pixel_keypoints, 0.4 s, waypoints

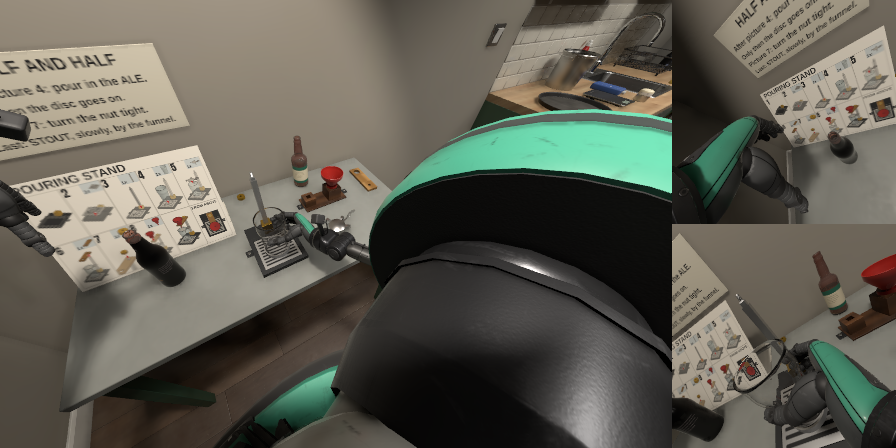R -186 21 668, -95 26 16, -9 -75 66, 72, tips 16 4 125, 21 92 125, 4 91 125, -12 89 122, -28 88 109. L -484 8 360, -4 66 75, 77 50 -40, 96, tips 15 12 123, 21 -106 124, 4 -106 125, -13 -107 122, -28 -104 102. Base. Head -50 47. Camera 626, 4 -66 -75

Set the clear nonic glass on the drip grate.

R475493500436529495439490504t500499500i500501500m500502500r500501500l500501500 L122411500 E500499
